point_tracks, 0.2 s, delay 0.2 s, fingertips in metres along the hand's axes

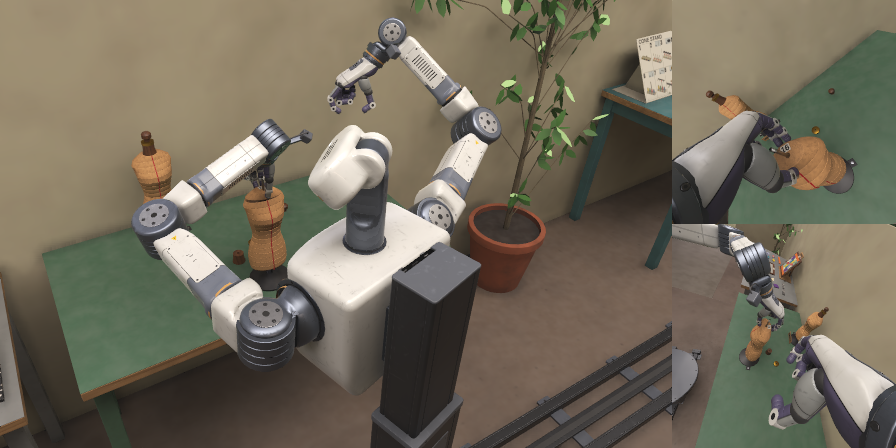R 40 -288 1468, 1 88 47, -99 7 -11, 34, tips 15 12 111, 15 81 112, 6 43 74, -10 40 66, -22 39 59. L -190 -93 1479, -1 81 59, 51 51 -69, 40, tips 15 -19 124, 24 -74 126, 6 -74 125, -10 -41 61, -21 -40 55. Base. Camera 1889, 1 -81 -59
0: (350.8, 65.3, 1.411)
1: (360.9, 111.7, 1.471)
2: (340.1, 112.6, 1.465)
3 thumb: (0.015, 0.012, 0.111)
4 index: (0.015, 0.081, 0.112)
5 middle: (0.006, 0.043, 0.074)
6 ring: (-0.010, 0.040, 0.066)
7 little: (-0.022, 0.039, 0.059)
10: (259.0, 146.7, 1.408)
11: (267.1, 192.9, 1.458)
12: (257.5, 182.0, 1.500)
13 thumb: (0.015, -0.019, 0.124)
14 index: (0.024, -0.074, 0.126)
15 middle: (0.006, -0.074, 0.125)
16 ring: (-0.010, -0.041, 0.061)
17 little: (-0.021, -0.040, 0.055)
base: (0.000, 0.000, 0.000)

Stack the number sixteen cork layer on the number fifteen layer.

0: (350.8, 65.3, 1.412)
1: (360.8, 111.7, 1.471)
2: (340.1, 112.6, 1.465)
3 thumb: (0.015, 0.013, 0.111)
5 middle: (0.006, 0.044, 0.073)
7 little: (-0.021, 0.039, 0.060)
10: (258.8, 143.8, 1.404)
11: (267.3, 190.9, 1.451)
12: (256.7, 178.9, 1.498)
13 thumb: (0.015, -0.014, 0.124)
14 index: (0.024, -0.079, 0.126)
15 middle: (0.006, -0.079, 0.125)
